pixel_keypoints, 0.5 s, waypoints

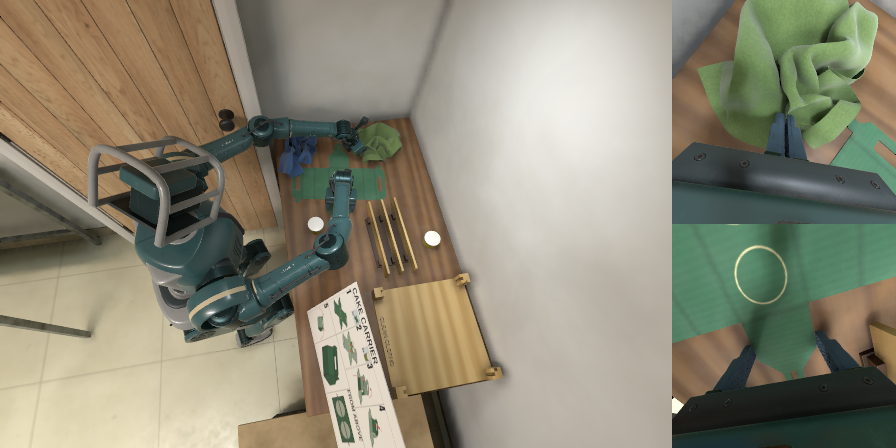R 15 -61 1308, -4 41 91, 100 6 2, 84. L 110 -319 1424, 40 13 91, 50 80 -33, 2. Base. Camera 1179, 4 -41 -91

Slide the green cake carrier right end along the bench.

R501456497489477498512480496 L514370502525388502522382502
